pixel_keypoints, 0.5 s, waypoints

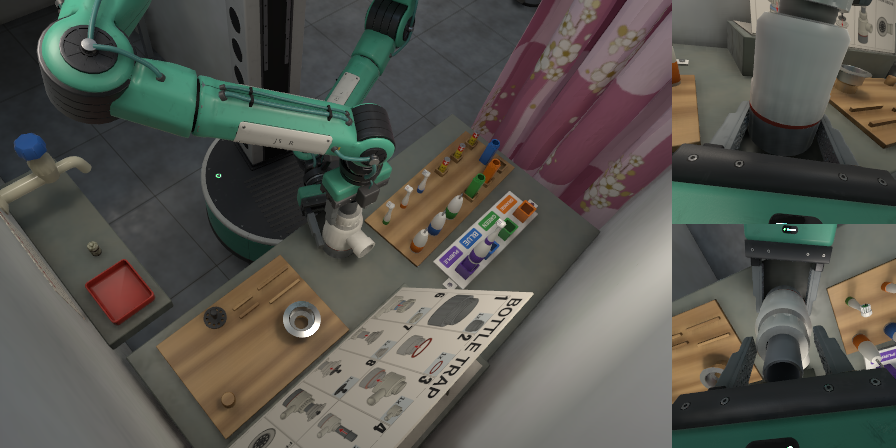R 22 -27 898, -12 50 86, 84 -41 36, 64. L 6 28 1001, 30 88 -36, -94 21 -25, 71. Base. Camera 1696, 11 -49 -86

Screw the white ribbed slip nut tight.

R521419500494468520528485481 L485444500482525501521511499 B500500500
